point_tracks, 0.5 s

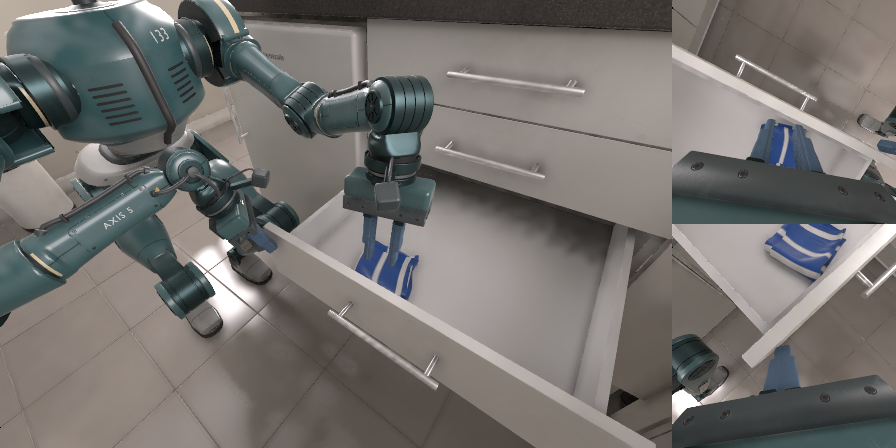R -130 41 589, 48 60 64, 33 56 -76, 0. L 67 44 450, -2 86 51, -91 -23 35, 26. Camera 976, -8 -73 -67
0: (224.8, 205.0, 0.512)
1: (267.7, 241.1, 0.597)
2: (269.3, 247.3, 0.581)
10: (389.0, 177.1, 0.388)
11: (365.5, 248.3, 0.458)
12: (394.8, 256.5, 0.442)

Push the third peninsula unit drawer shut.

0: (269.4, 185.7, 0.580)
1: (311.6, 206.0, 0.668)
2: (315.3, 210.7, 0.654)
10: (389.0, 177.0, 0.388)
11: (365.5, 248.3, 0.458)
12: (394.8, 256.4, 0.442)
